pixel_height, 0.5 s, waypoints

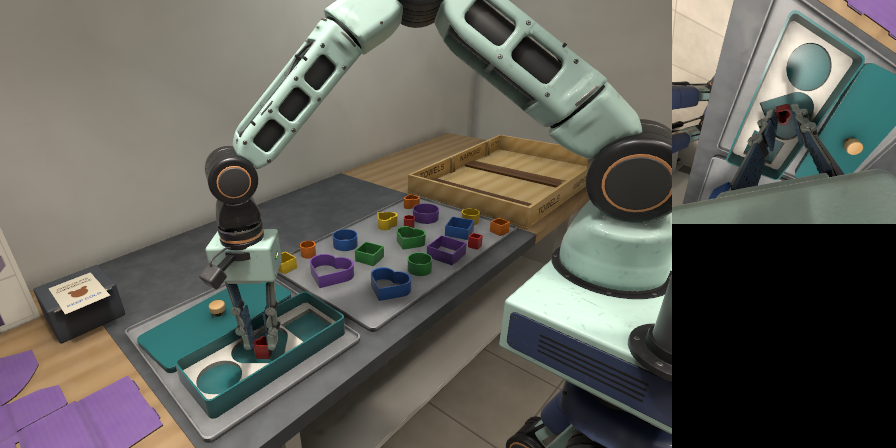R -152 483 577, 1 100 0, -100 1 9, 26. Base. Camera 535, -2 44 90, 100 6 0

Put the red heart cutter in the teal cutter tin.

R259334052500500500512
